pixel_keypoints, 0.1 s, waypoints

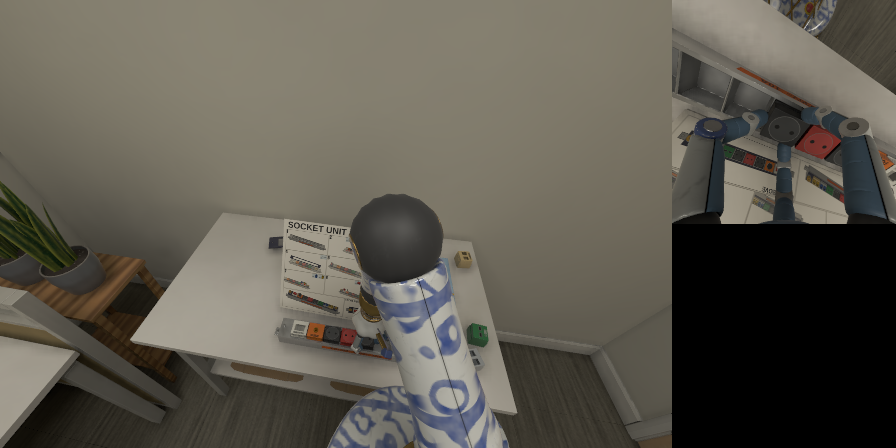R 86 323 759, -2 72 69, -98 -14 12, 44, tips 0 -29 146, 28 15 147, -26 15 147. Base. Camera 812, 0 -73 -69

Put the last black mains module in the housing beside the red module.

R534638500541672500516665501t500495500i504502500m495503500 B500500500
